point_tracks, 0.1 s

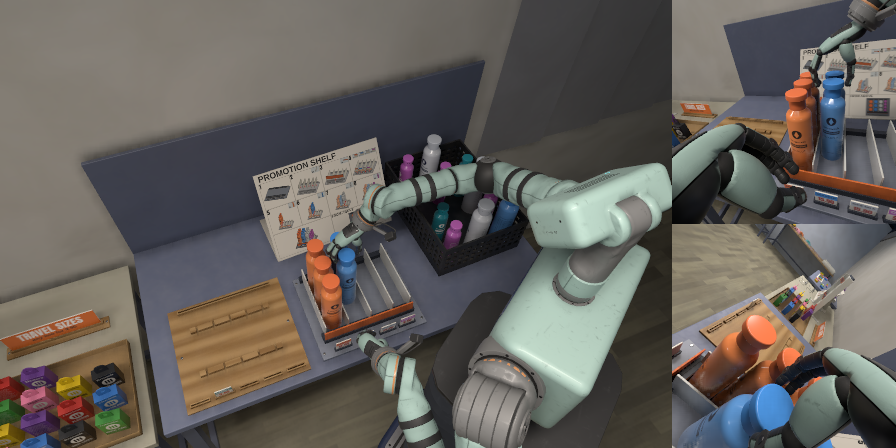R 27 85 1350, 1 62 79, -95 25 -18, 51, tips 13 7 105, 20 70 105, 5 70 105. L 100 281 1205, 29 10 95, 88 36 -30, 13, tips 13 -27 104, 20 -52 106, 6 -52 105. Base. Camera 1348, -1 -62 -79
0: (345.1, 227.3, 1.255)
1: (357.0, 250.7, 1.356)
2: (332.5, 257.4, 1.343)
3: (0.013, 0.007, 0.105)
4: (0.020, 0.070, 0.105)
5: (0.005, 0.070, 0.105)
10: (364.7, 344.6, 1.090)
11: (382.1, 341.0, 1.200)
12: (370.0, 335.2, 1.210)
13: (0.013, -0.027, 0.104)
14: (0.020, -0.052, 0.106)
15: (0.006, -0.052, 0.105)
base: (0.000, 0.000, 0.000)

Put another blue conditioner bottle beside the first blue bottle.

0: (345.1, 227.3, 1.255)
1: (357.9, 250.4, 1.356)
2: (331.5, 257.6, 1.342)
3: (0.013, 0.005, 0.105)
4: (0.020, 0.073, 0.105)
5: (0.005, 0.073, 0.105)
10: (364.9, 344.7, 1.090)
11: (382.2, 341.0, 1.200)
12: (370.1, 335.3, 1.209)
